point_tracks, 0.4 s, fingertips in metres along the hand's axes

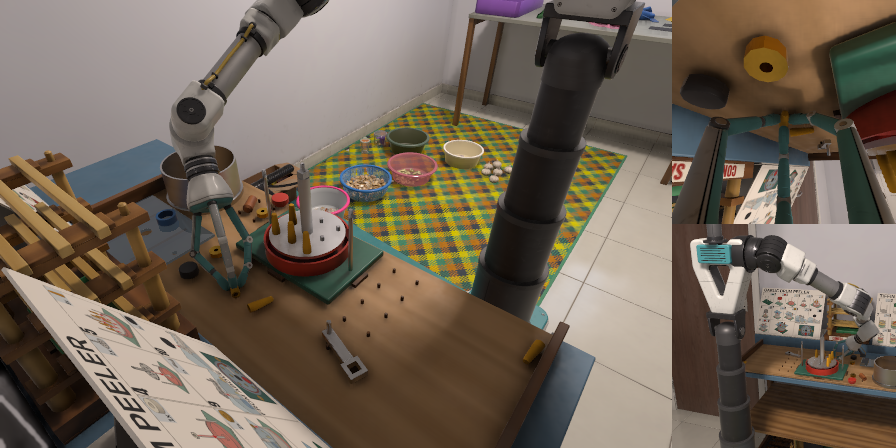R -187 107 759, 29 95 -10, 93 -31 -21, 10, tips 0 -12 198, 10 7 199, -9 5 198. Base. Camera 567, -2 -80 -60
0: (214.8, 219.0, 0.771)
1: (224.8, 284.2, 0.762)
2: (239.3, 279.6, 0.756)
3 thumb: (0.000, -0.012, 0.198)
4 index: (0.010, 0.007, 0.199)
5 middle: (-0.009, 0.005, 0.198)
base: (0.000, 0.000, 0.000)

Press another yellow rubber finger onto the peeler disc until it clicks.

0: (214.3, 204.5, 0.745)
1: (227.4, 270.9, 0.744)
2: (237.3, 268.1, 0.740)
3 thumb: (0.000, -0.006, 0.197)
4 index: (0.003, -0.001, 0.195)
5 middle: (-0.004, 0.002, 0.196)
